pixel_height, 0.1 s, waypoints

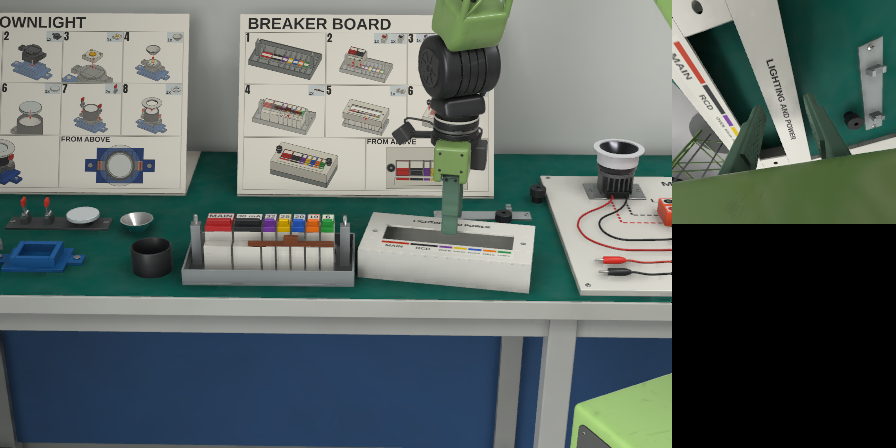R 168 702 1479, 0 100 1, 20 -1 98, 50. Base. Camera 744, 0 43 90, 100 0 0

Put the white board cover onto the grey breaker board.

R451226036 B500500500
